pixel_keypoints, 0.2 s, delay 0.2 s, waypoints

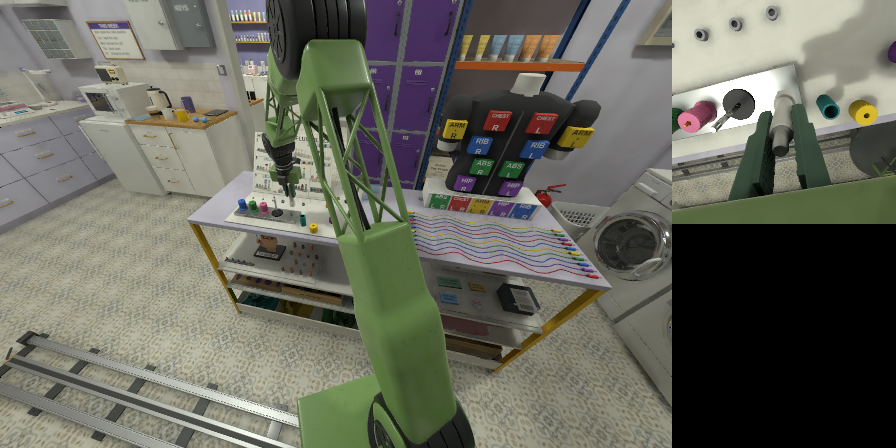R -190 -117 948, 3 67 74, 98 14 -17, 17. Base. Head -16 40. Camera 1495, 0 -77 -64

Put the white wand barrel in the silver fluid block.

R447430513449464511455465513 B500500500 E500500
